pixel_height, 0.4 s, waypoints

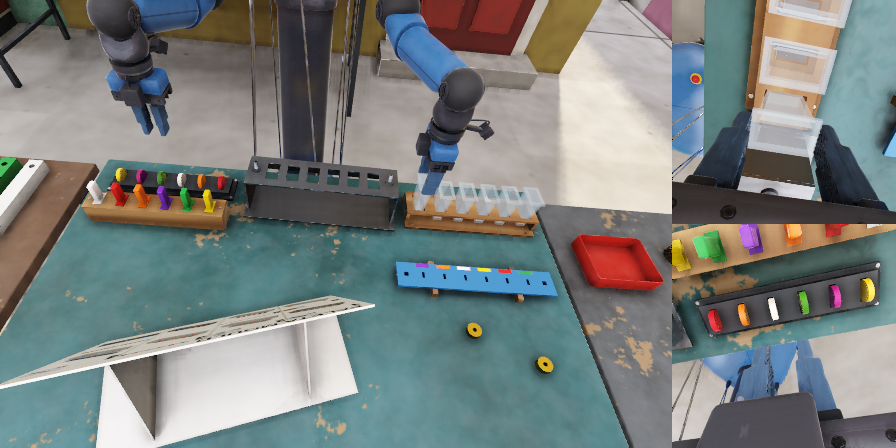R -340 511 641, 0 100 0, -100 0 5, 24. L 252 572 594, 0 100 -1, -3 -1 -100, 55. Base. Camera 692, 6 78 62, 100 -8 0

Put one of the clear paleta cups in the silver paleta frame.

R155126181 L427157190501499500496 B500500500
